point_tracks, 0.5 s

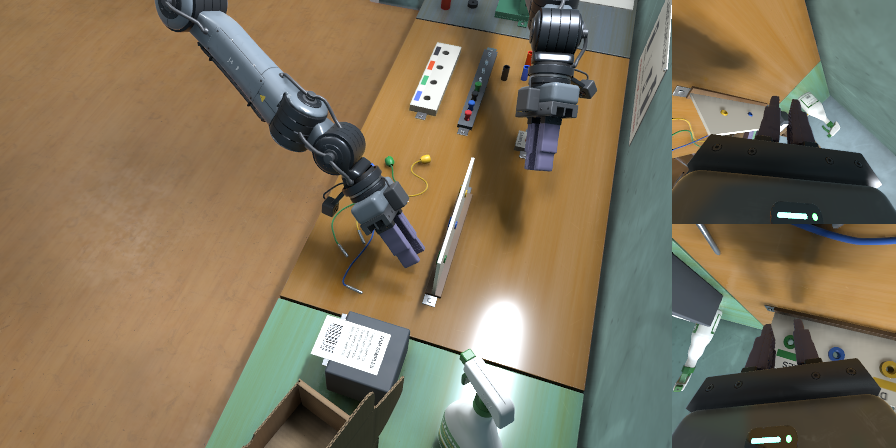R 124 47 1015, 57 80 19, 33 -43 84, 28. L 328 -98 1000, -10 99 9, 30 12 -95, 16. Camera 888, -3 -61 -79
0: (369.5, 192.6, 0.992)
1: (407.0, 258.9, 0.994)
2: (413.8, 244.9, 1.035)
10: (547.6, 87.1, 0.989)
11: (544.7, 162.5, 0.983)
12: (531.2, 161.9, 1.017)

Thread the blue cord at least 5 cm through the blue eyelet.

0: (355.7, 190.8, 0.950)
1: (375.3, 261.5, 0.990)
2: (384.9, 243.1, 1.025)
10: (536.7, 125.5, 1.011)
11: (513.6, 194.7, 0.999)
12: (506.1, 194.0, 1.035)
